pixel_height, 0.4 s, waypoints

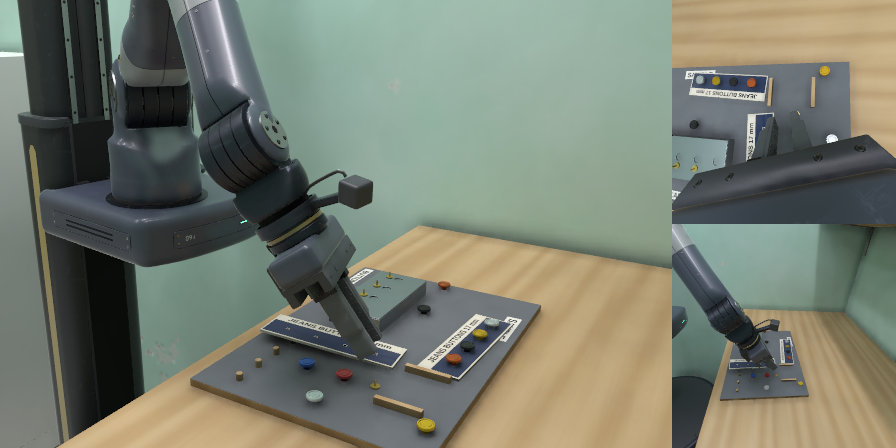R 35 303 604, 54 83 -12, -22 0 -98, 20. Camera 355, 0 29 96, 100 -2 0

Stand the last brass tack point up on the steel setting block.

R365353045500505500500
